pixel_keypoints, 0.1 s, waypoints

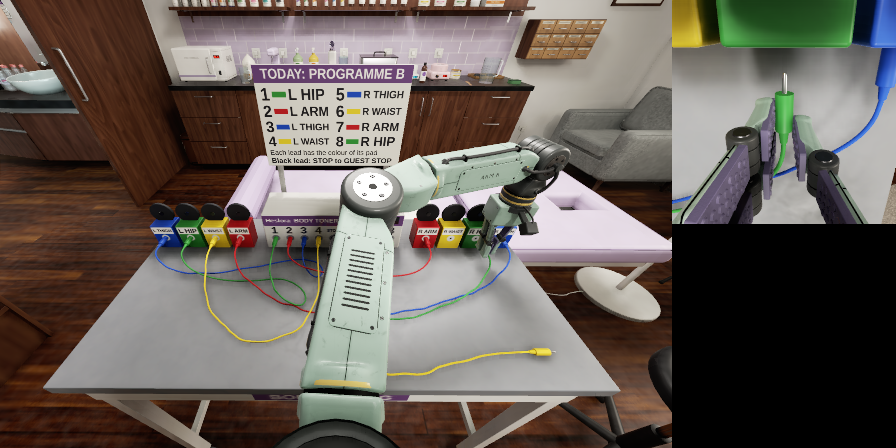R 391 60 641, 0 76 65, 100 1 0, 12. Base. Head 0 39. Camera 511, 0 -78 -63

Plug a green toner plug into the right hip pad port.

R668479519644532518651532517 B500500500 E499500
